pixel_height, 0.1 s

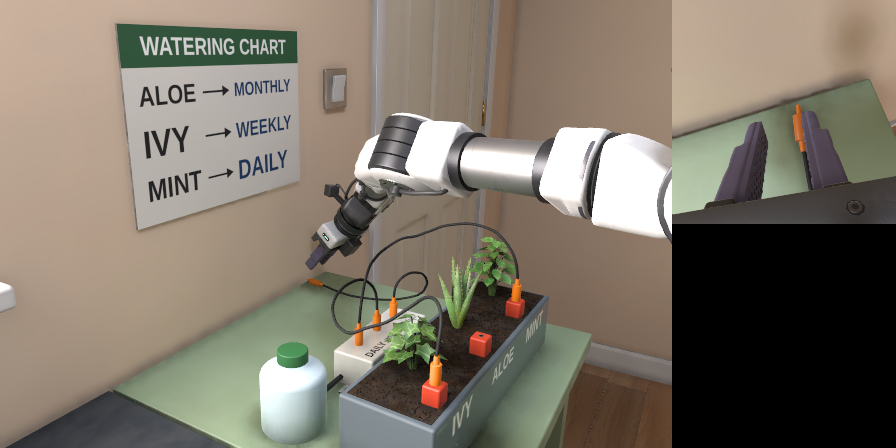R -41 427 1163, -51 76 40, 62 0 79, 28. Base. Camera 492, 0 29 96, 100 0 0

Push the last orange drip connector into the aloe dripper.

R315264049505507505500 B500500500
